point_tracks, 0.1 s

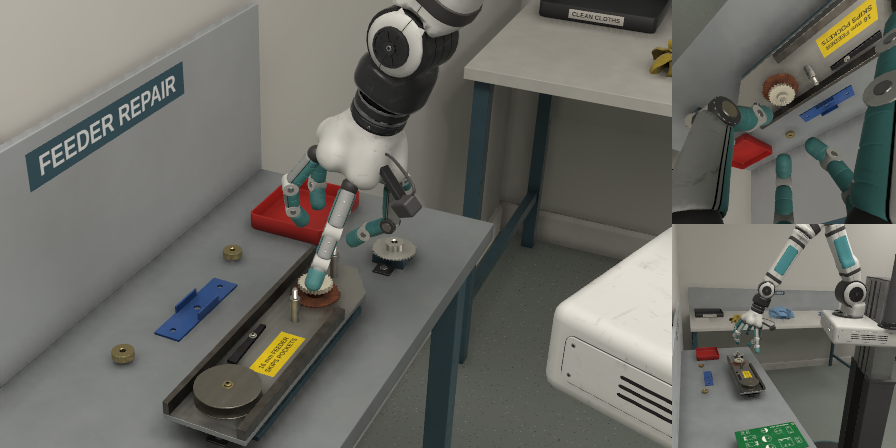R -6 -5 1173, -32 70 64, -83 -53 17, 47, tips 0 -32 146, 113 -37 129, 18 25 146, -19 25 146, -113 -37 129. Base. Camera 725, 2 -87 -50
0: (366.0, 138.5, 1.096)
1: (354.8, 235.0, 1.167)
2: (305.3, 203.1, 1.179)
3: (0.000, -0.032, 0.146)
4: (0.113, -0.037, 0.129)
5: (0.018, 0.025, 0.146)
6: (-0.019, 0.025, 0.146)
7: (-0.113, -0.037, 0.129)
base: (0.000, 0.000, 0.000)

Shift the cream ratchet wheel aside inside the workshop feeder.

0: (345.2, 138.3, 1.109)
1: (347.2, 238.2, 1.173)
2: (299.4, 214.2, 1.190)
3: (0.000, -0.027, 0.145)
4: (0.112, -0.037, 0.129)
5: (0.016, 0.023, 0.146)
6: (-0.017, 0.023, 0.146)
7: (-0.111, -0.036, 0.131)
